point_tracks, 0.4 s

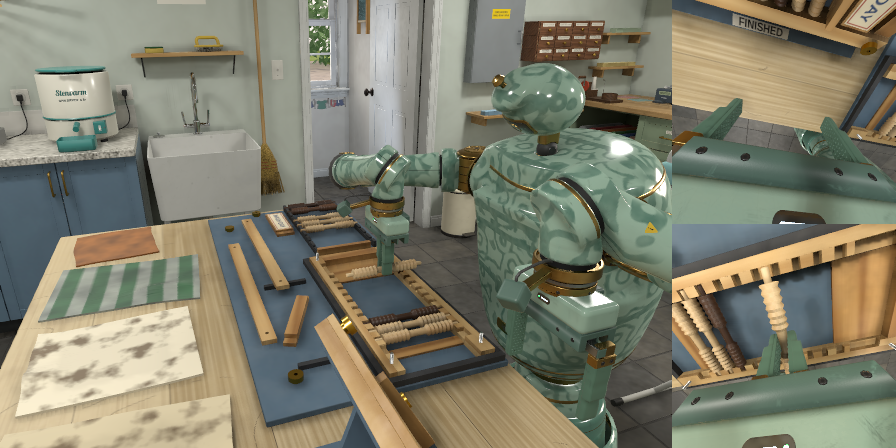R 101 89 1017, 1 93 38, -33 -35 88, 11. L 250 177 581, 2 93 37, -33 -34 88, 110. Base. Camera 1420, -1 -93 -37
0: (385.4, 211.5, 0.972)
1: (386.9, 269.1, 1.003)
2: (380.6, 262.6, 1.031)
10: (562.5, 282.7, 0.537)
11: (511.3, 341.8, 0.639)
12: (589.7, 409.8, 0.524)
base: (0.000, 0.000, 0.000)

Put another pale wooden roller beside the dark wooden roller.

0: (400.0, 229.4, 0.914)
1: (399.9, 288.8, 0.949)
2: (395.3, 284.0, 0.967)
10: (562.7, 282.9, 0.537)
11: (511.4, 341.9, 0.638)
12: (589.8, 410.1, 0.524)
